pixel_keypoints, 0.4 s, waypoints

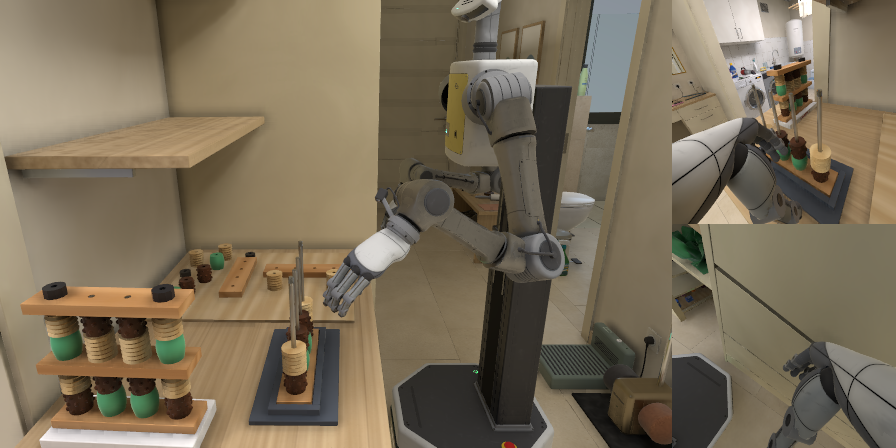R 255 27 1696, 39 88 29, -92 37 12, 104, tips 9 -10 133, 25 112 135, 7 113 135, -11 113 131. L 19 132 852, -36 80 49, 59 -20 78, 66, tips 12 -11 134, 25 -94 135, 6 -92 135, -11 -94 131. Base. Camera 1400, -1 -95 -31

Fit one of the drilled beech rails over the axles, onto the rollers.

R555467500i500500500m500500500r500500500 L516500608516564594483578611t500502500i500501500m500500500r500500500 B500500500
